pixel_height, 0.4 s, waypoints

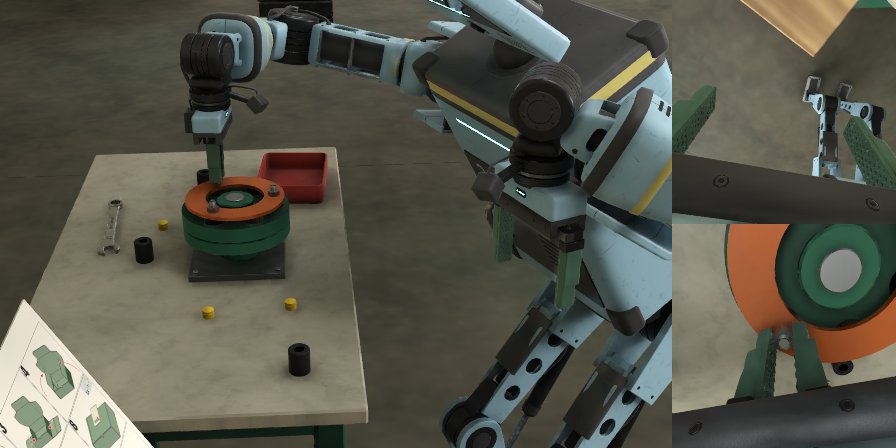R -216 679 1595, 0 100 0, -7 0 -100, 16. L 216 567 1021, 0 100 0, -43 0 90, 110. Base. Camera 817, -1 44 90, 100 2 0

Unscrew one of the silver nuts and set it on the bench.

R215170141500467500492 L531272250 B500500500
